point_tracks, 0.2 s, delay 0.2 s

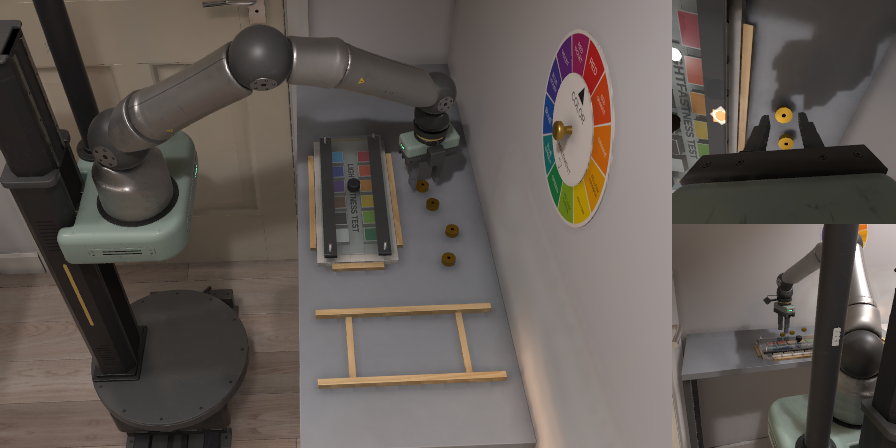R 182 -95 1496, 0 66 75, 95 -24 21, 40. Base. Camera 1103, 0 -66 -75
0: (428.9, 133.9, 1.405)
1: (409.6, 180.6, 1.489)
2: (436.4, 174.0, 1.502)
base: (0.000, 0.000, 0.000)

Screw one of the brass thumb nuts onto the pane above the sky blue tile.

0: (427.8, 135.7, 1.411)
1: (409.0, 182.3, 1.495)
2: (435.7, 175.5, 1.508)
